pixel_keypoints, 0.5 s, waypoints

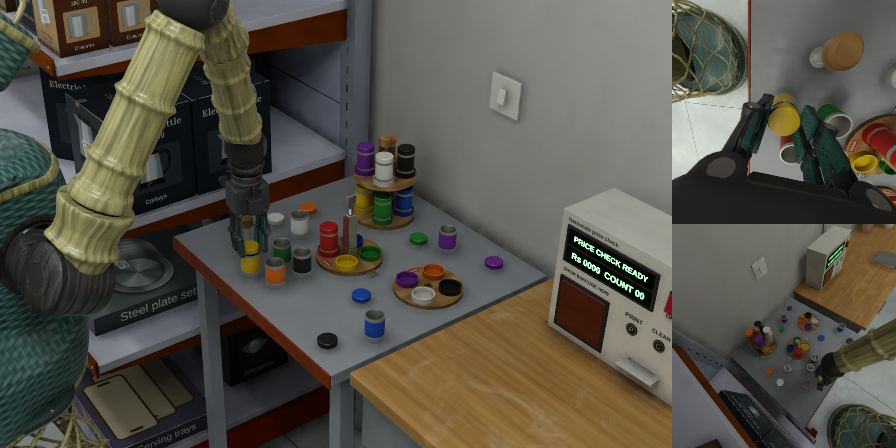R -185 40 2157, -1 86 51, 89 -22 39, 38. Base. Camera 1223, 1 -86 -51

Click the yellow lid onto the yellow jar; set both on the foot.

R411465505410539508418536501 B500500500
